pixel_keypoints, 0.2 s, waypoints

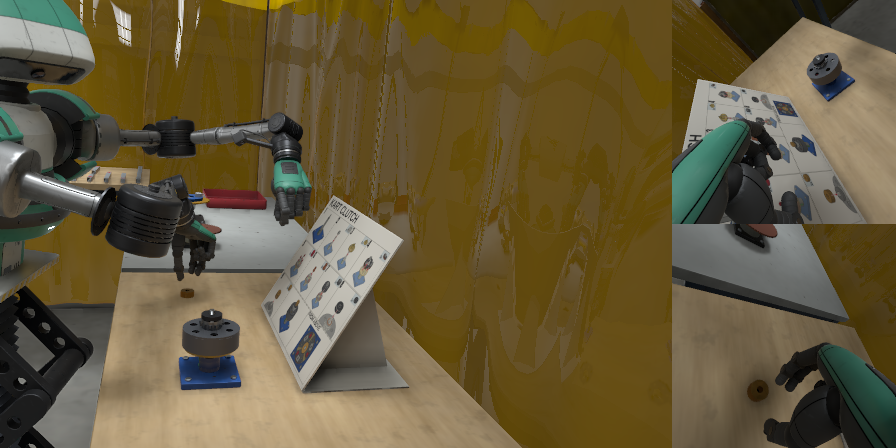R -330 106 1400, -9 98 19, 36 -15 92, 39, tips 15 20 125, 23 74 125, 6 74 126, -10 40 66, -21 39 60. L -116 2 1318, -8 98 20, -25 -21 95, 24, tips 16 -20 107, 16 -74 107, 6 -44 74, -10 -40 66, -21 -39 60. Base. Camera 1337, 9 -98 -20

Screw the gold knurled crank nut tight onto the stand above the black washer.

R354501520344582518359572523t500500500i500500501m500500500r500500500l500500500 L449416500443497497446503502t499499500i500500501m500500500r500501500l500500500 B500499499
